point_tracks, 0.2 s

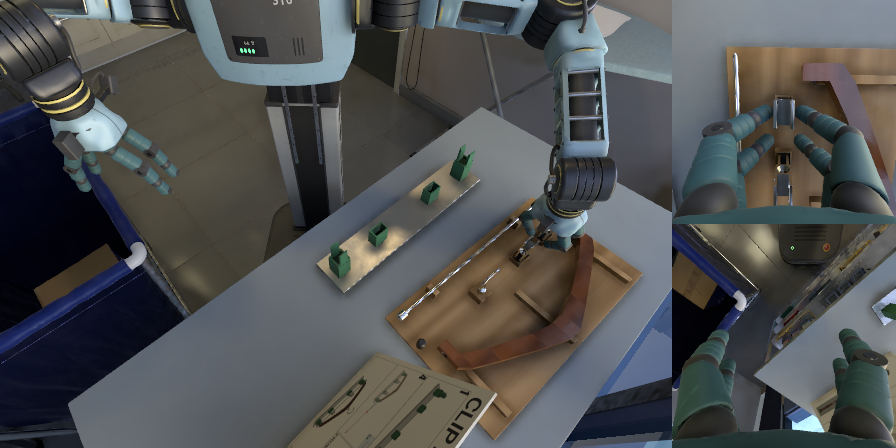R -330 -74 560, 4 56 83, 100 4 -8, 112, tips 19 -66 131, 19 66 131, -19 66 131, -19 -66 131. L 432 14 725, 28 37 89, 62 64 -46, 22, tips 19 19 131, 19 -19 131, -19 -19 131, -19 19 131. Base. Camera 682, -4 -56 -83
0: (78.1, 114.4, 0.460)
1: (87.4, 174.7, 0.565)
2: (166.5, 177.4, 0.555)
3: (0.019, -0.066, 0.131)
4: (0.019, 0.066, 0.131)
5: (-0.019, 0.066, 0.131)
6: (-0.019, -0.066, 0.131)
10: (562.0, 206.0, 0.619)
11: (554.4, 236.8, 0.715)
12: (536.1, 223.5, 0.735)
13: (0.019, 0.019, 0.131)
14: (0.019, -0.019, 0.131)
15: (-0.019, -0.019, 0.131)
16: (-0.019, 0.019, 0.131)
base: (0.000, 0.000, 0.000)

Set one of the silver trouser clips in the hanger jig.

0: (78.1, 114.2, 0.460)
1: (87.5, 174.6, 0.565)
2: (166.5, 177.3, 0.555)
10: (561.9, 205.9, 0.619)
11: (549.5, 233.3, 0.721)
12: (540.7, 226.9, 0.730)
13: (0.019, 0.012, 0.130)
14: (0.019, -0.010, 0.129)
15: (-0.019, -0.010, 0.129)
16: (-0.019, 0.011, 0.129)
base: (0.000, 0.000, -0.001)
